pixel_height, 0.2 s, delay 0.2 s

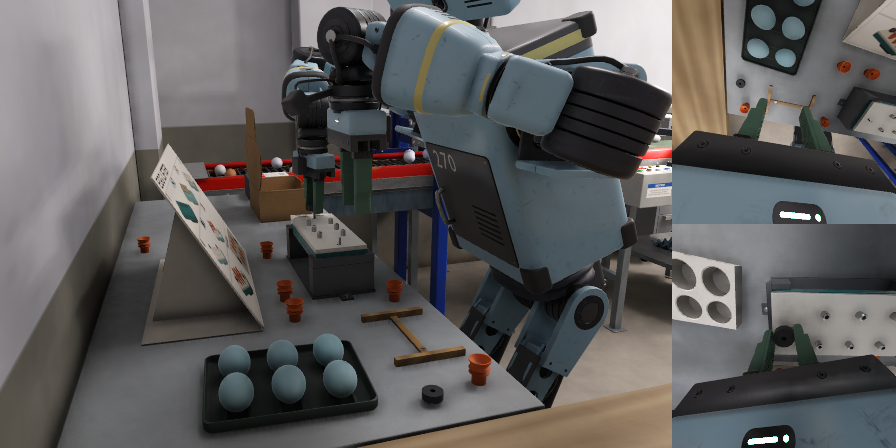R -53 283 1177, -1 100 0, 50 0 -87, 27. L 24 164 715, 0 100 0, -27 0 96, 46. Base. Camera 404, 0 27 96, 100 2 0

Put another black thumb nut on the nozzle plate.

R313212107499499499494 L354200239500500500500 B500500500
